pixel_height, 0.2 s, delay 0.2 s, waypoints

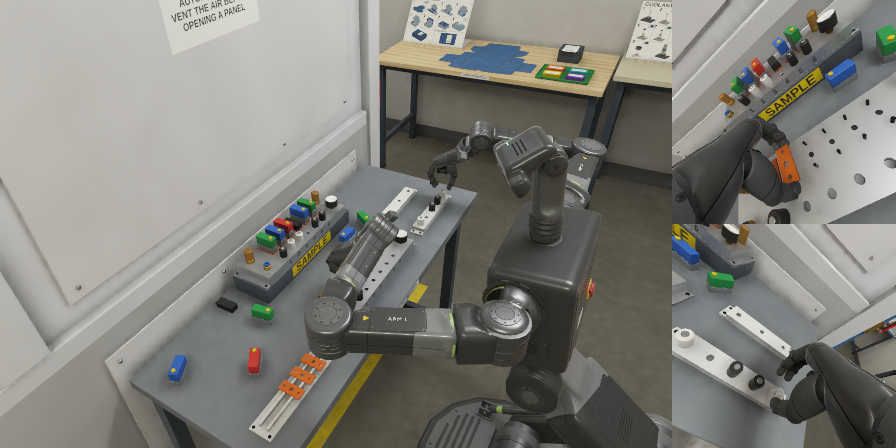R 307 891 1397, 0 100 0, -85 0 53, 32, tips 15 23 125, 24 70 125, 6 70 125, -10 40 66, -21 39 60. L -15 912 998, 1 100 0, 85 0 -53, 54, tips 15 -12 124, 24 -80 125, 6 -81 125, -10 -43 56, -22 -42 50. Base. Camera 970, -3 60 80, 100 6 0

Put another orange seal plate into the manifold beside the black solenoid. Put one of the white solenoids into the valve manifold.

R443181078500500500499t500500500i500500500m500500500r500500499l500500500 L348272059500500500486t502488499i500507499m500506499r500500500l501501501 B500500500
